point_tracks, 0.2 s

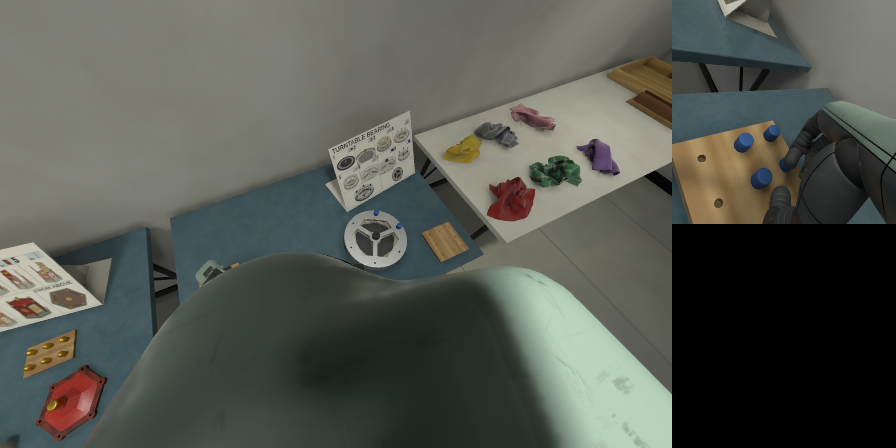R -426 222 836, 1 46 89, -84 -48 25, 14, tips 22 33 129, 23 80 130, 8 52 89, -13 48 79. Base. Camera 1678, 0 -46 -89
0: (203.8, 274.5, 0.730)
1: (224.1, 285.1, 0.832)
2: (217.6, 280.1, 0.841)
3: (0.022, 0.033, 0.129)
4: (0.023, 0.080, 0.130)
5: (0.008, 0.052, 0.089)
6: (-0.013, 0.048, 0.079)
base: (0.000, 0.000, 0.000)

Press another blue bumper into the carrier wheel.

0: (200.3, 276.5, 0.728)
1: (220.8, 287.0, 0.830)
2: (214.2, 282.2, 0.838)
4: (0.024, 0.080, 0.130)
